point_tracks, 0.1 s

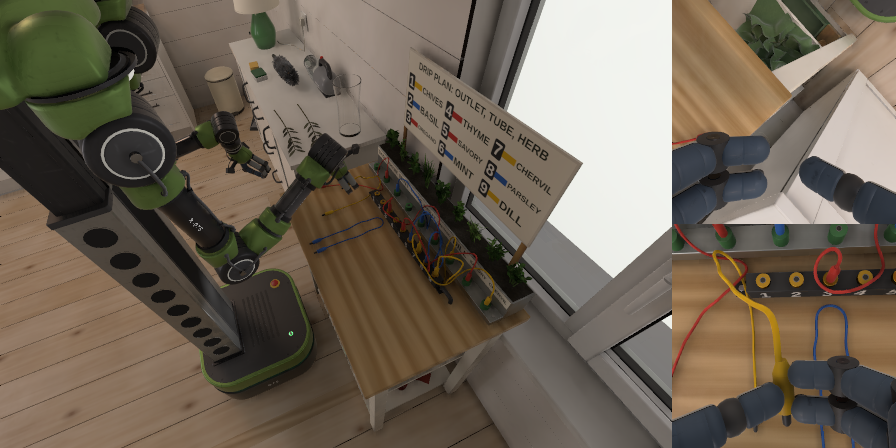R 40 -122 1000, 41 43 81, 45 67 -59, 3, tips 0 -9 126, 12 11 131, -12 11 130. L -265 -176 1179, 57 55 61, -71 -4 70, 17, tips 0 18 130, 12 -17 130, -12 -17 130. Base. Camera 1608, -9 -64 -77
0: (331.7, 161.3, 0.903)
1: (346.2, 181.6, 1.007)
2: (349.6, 186.0, 0.993)
3: (0.000, -0.009, 0.126)
4: (0.012, 0.011, 0.131)
5: (-0.012, 0.011, 0.130)
10: (237.8, 152.3, 1.105)
11: (259.7, 175.0, 1.192)
12: (265.4, 174.4, 1.166)
13: (0.000, 0.018, 0.130)
14: (0.012, -0.017, 0.130)
15: (-0.012, -0.017, 0.130)
base: (0.000, 0.000, 0.000)

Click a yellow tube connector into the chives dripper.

0: (311.7, 160.4, 0.926)
1: (324.9, 181.0, 1.032)
2: (328.0, 184.8, 1.021)
3: (0.000, 0.003, 0.117)
4: (0.012, -0.002, 0.123)
5: (-0.012, -0.001, 0.123)
10: (238.0, 152.3, 1.106)
11: (259.8, 175.0, 1.193)
12: (265.6, 174.4, 1.166)
13: (0.000, 0.018, 0.129)
